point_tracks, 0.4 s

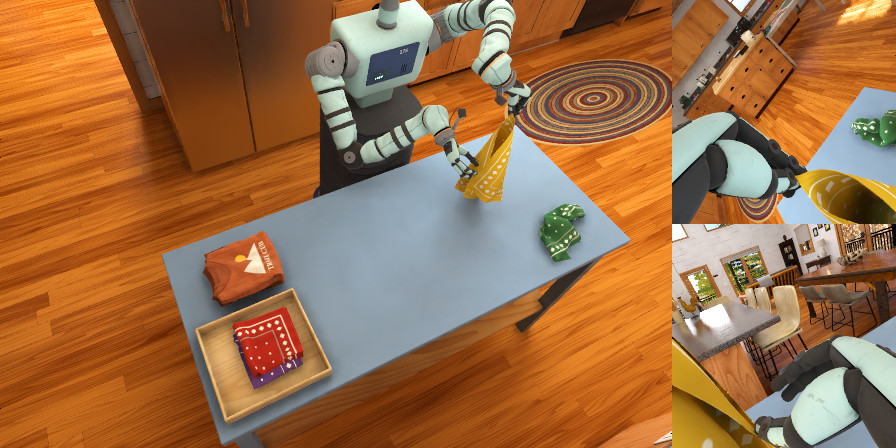R 419 -169 1355, 84 52 17, -37 76 -54, 25, tips 13 20 104, 18 58 105, 3 59 105. L 487 -306 1229, 8 55 83, -97 24 -7, 0, tips 12 -40 104, 20 -41 105, 4 -37 104. Base. Camera 2098, 3 -57 -82
0: (441.7, 145.5, 1.334)
1: (474.7, 162.2, 1.367)
2: (471.7, 172.6, 1.342)
3: (0.013, 0.020, 0.104)
4: (0.018, 0.058, 0.105)
5: (0.003, 0.059, 0.105)
10: (524.1, 76.0, 1.129)
11: (508.7, 112.7, 1.229)
12: (515.6, 111.0, 1.230)
13: (0.012, -0.040, 0.104)
14: (0.020, -0.041, 0.105)
15: (0.004, -0.037, 0.104)
base: (0.000, 0.000, 0.000)

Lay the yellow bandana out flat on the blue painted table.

0: (446.9, 147.1, 1.332)
1: (479.9, 163.7, 1.365)
2: (477.0, 174.1, 1.340)
5: (0.003, 0.059, 0.104)
10: (524.1, 76.0, 1.129)
11: (508.7, 112.7, 1.229)
12: (515.5, 111.0, 1.230)
13: (0.014, -0.057, 0.097)
14: (0.016, -0.029, 0.100)
15: (0.004, -0.034, 0.102)
